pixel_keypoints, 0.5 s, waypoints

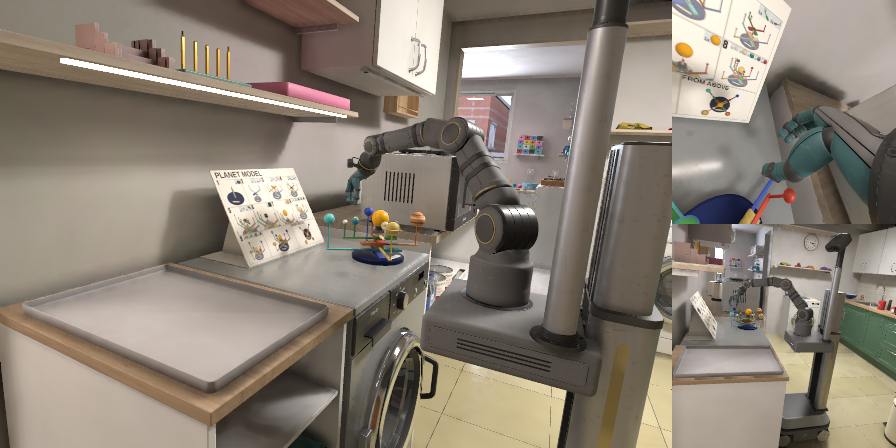R 56 -81 1381, -12 98 16, -32 -19 93, 43, tips 12 12 104, 18 67 105, 4 67 105. Base. Camera 348, 5 -98 -18

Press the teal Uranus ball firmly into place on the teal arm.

R495413423500472422487467428t500498500i500501500m500501500 B500500500
